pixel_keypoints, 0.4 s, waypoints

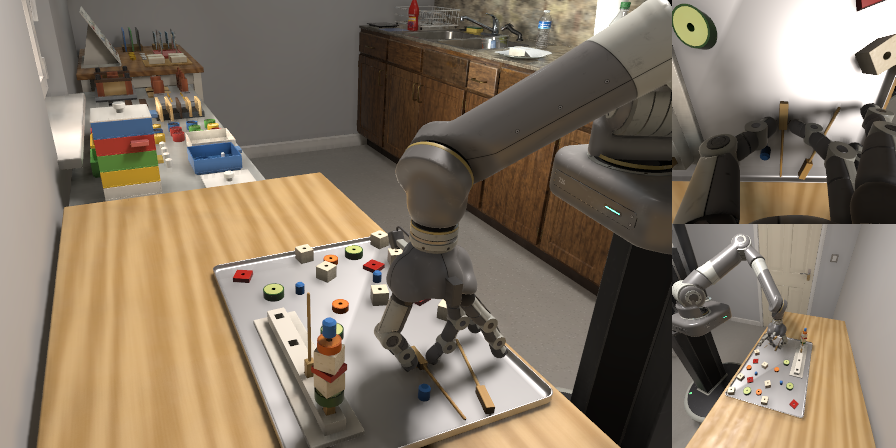R 122 181 755, 0 90 44, 94 -15 32, 15, tips 0 -21 176, 30 106 171, 0 17 178, -30 106 171. Base. Camera 519, 1 -90 -44

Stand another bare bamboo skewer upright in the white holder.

R602563475581680477607672477t500499500i500517488m500503500r500517488 B500500500
